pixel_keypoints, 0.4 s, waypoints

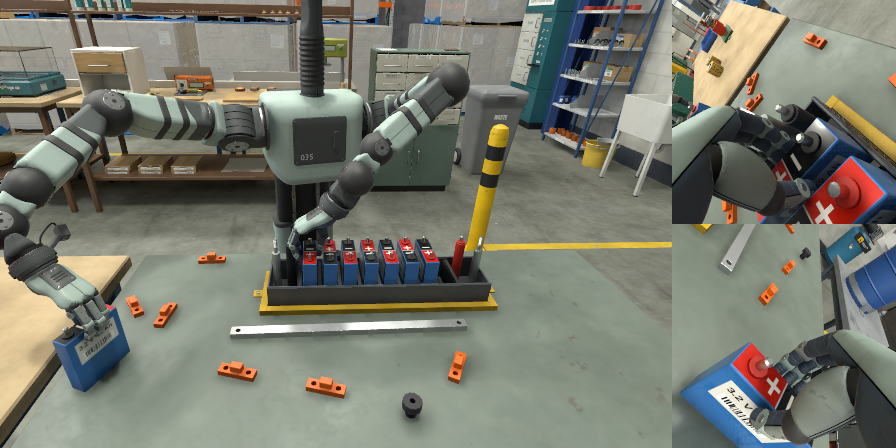R -421 169 656, -1 88 47, 95 16 -28, 33, tips 13 16 104, 18 62 106, 4 62 105, -11 63 102. L -58 61 856, -1 89 46, 100 -1 4, 25, tips 13 -20 105, 18 -58 105, 4 -59 105, -10 -58 102. Base. Camera 572, 2 -88 -47

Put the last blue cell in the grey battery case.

R232559499247643496262650504t500500500i500495500m500492500r500491500 L472466499485539500462540500t500502500i501497500m500498500r500498500 B500500500
